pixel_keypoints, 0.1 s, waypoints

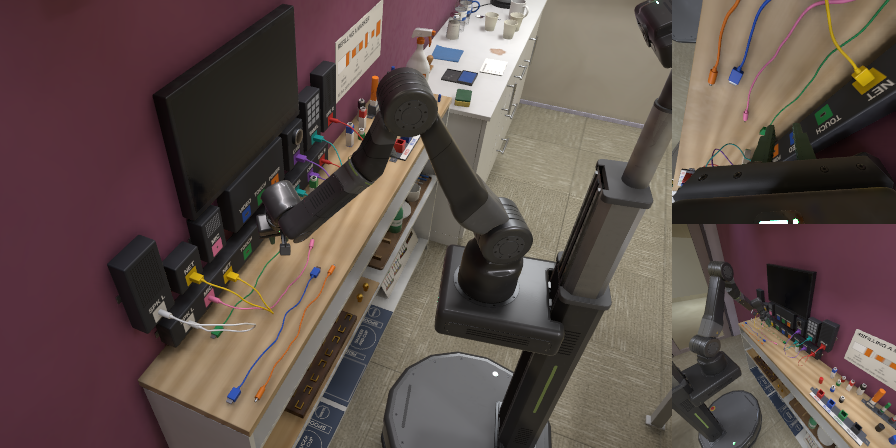R -148 37 1422, -12 39 91, -96 17 -20, 25. Base. Camera 1113, 0 -74 -67

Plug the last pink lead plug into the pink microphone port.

R459484555470510549453510555 B500500500
